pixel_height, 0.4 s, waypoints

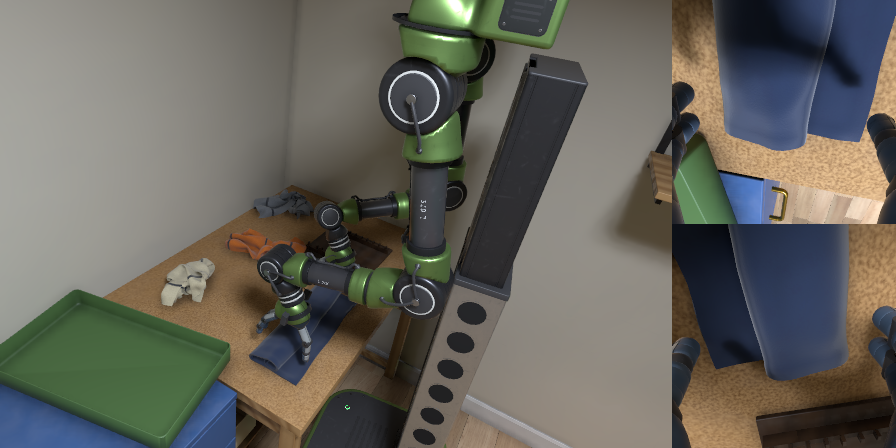R 97 870 1056, -10 99 6, -86 -12 49, 122, tips 0 -71 146, 12 69 147, -12 69 147. L -24 870 815, -14 99 8, 86 16 -49, 122, tips 0 70 146, 12 -69 147, -12 -69 147. Base. Camera 939, 7 52 85, 99 -13 0

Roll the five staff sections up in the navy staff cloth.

R324288043495500491501t500500500i500499500m500501500 L276344043496500494499t500500500i500500500m500500500 B500500500
